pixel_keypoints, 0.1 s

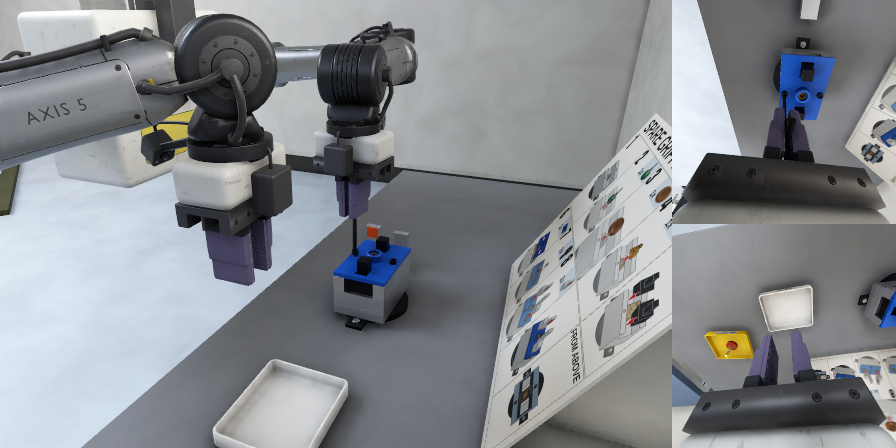R -86 34 437, 1 92 40, 39 -37 84, 19. L 25 -26 654, 2 92 40, 84 20 -50, 5. Base. Camera 390, -2 -92 -40

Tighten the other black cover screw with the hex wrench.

R394362499 L517341499524471508510471491
